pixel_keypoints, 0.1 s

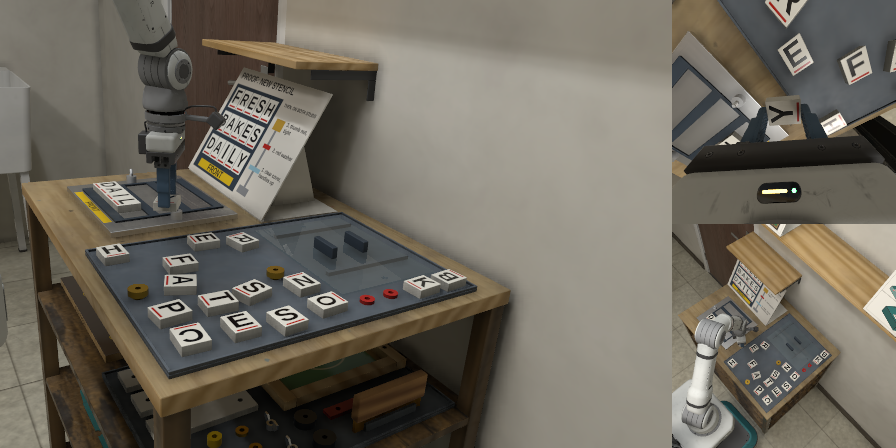R -304 -51 1055, -9 93 35, 8 36 -93, 47. Base. Camera 434, 9 -93 -35

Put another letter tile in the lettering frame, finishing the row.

R322353518331444513315457522 B500500500
